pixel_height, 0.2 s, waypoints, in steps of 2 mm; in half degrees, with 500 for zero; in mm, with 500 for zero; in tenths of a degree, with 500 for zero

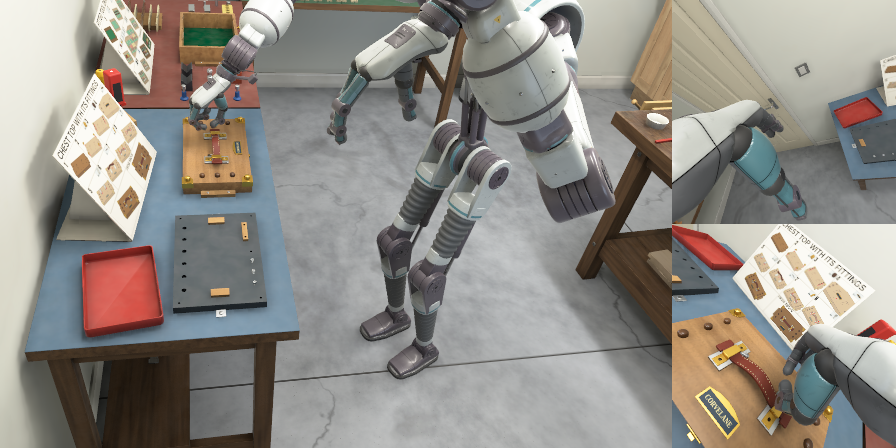R -301 1017 1639, 0 100 -1, -86 -1 -52, 1, tips 24 42 133, 27 74 135, 9 55 90. L 112 490 860, 0 100 0, 86 0 51, 119, tips 21 14 152, 30 -130 154, 6 -130 154. Base. Camera 1906, 6 64 77, 99 -10 0

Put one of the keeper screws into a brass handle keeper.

R211136445500500500504t500497500i499503500m500500502 L373119707 B500500500
